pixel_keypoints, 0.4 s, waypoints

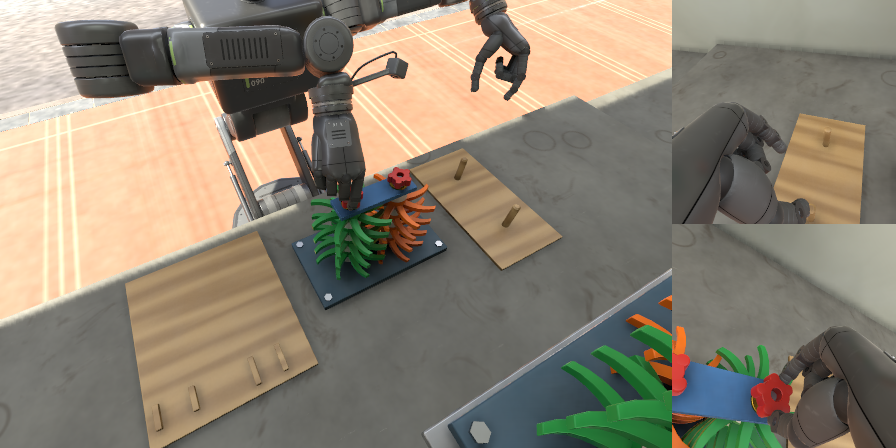R 20 -48 566, 1 60 80, 15 79 -59, 11, tips 11 29 124, 17 65 125, 7 44 64, -9 41 57, -22 41 51. L 324 -279 692, -22 88 43, -89 -36 28, 33, tips 15 -14 124, 15 -80 125, 7 -43 74, -10 -40 66, -21 -39 60. Base. Camera 626, -1 -60 -80

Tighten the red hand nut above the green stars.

R512370503512448496509461508t511540481i507462480m500500499r499501499l500500500 L680200499639294501668304498t500499500i500500500m500500500r500500500l500500500 B500500500
